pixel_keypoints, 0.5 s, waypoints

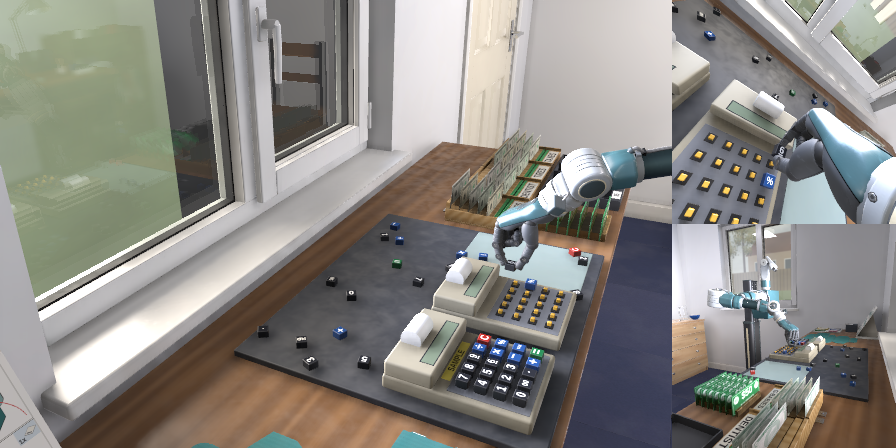R 342 73 1176, 1 91 42, -83 -23 51, 6, tips 15 32 124, 15 62 125, 7 45 62, -10 42 56, -22 42 51. Base. Camera 1413, -1 -91 -42

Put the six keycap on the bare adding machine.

R696503459693592462682588458t501512496i502488496m500500500r500500501l500500500
